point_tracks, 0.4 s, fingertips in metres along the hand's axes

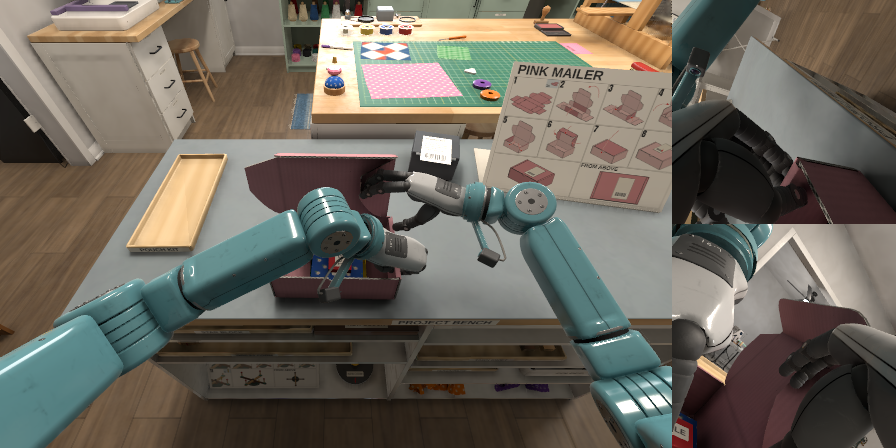R 87 -27 551, -66 28 70, -66 -66 -36, 78, tips 15 0 124, 22 94 126, 5 92 125. L 111 81 546, 9 35 93, -100 0 10, 3, tips 15 -37 123, 20 -55 125, 5 -56 125. Base. Head 0 48. Camera 1330, 0 -67 -74
0: (442.1, 184.4, 0.467)
1: (398.1, 226.0, 0.568)
2: (366.0, 189.8, 0.533)
3 thumb: (0.015, 0.000, 0.124)
4 index: (0.022, 0.094, 0.126)
5 middle: (0.005, 0.092, 0.125)
10: (404.1, 249.7, 0.434)
11: (389.5, 267.3, 0.547)
12: (402.5, 267.5, 0.545)
13 thumb: (0.015, -0.037, 0.123)
14 index: (0.020, -0.055, 0.125)
15 middle: (0.005, -0.056, 0.125)
base: (0.000, 0.000, 0.000)
head: (0.000, 0.839)

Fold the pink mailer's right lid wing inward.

0: (463.7, 197.2, 0.452)
1: (414.8, 237.6, 0.553)
2: (382.6, 200.9, 0.518)
5 middle: (0.003, 0.095, 0.125)
10: (402.9, 252.1, 0.440)
11: (389.3, 269.6, 0.552)
12: (400.3, 269.7, 0.550)
13 thumb: (0.021, -0.065, 0.110)
14 index: (0.019, -0.035, 0.115)
15 middle: (0.005, -0.046, 0.120)
